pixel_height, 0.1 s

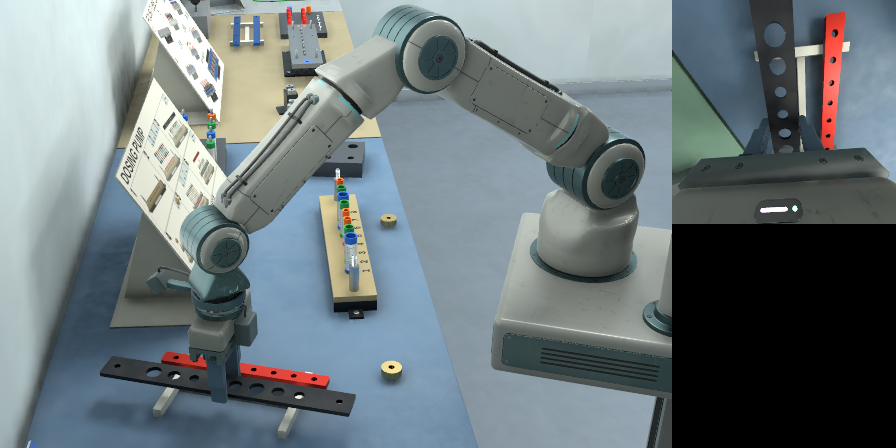R -158 790 1004, 0 100 1, 26 -1 97, 40. Base. Camera 844, -1 48 88, 100 1 0

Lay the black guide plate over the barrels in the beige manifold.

R231354092500511500461
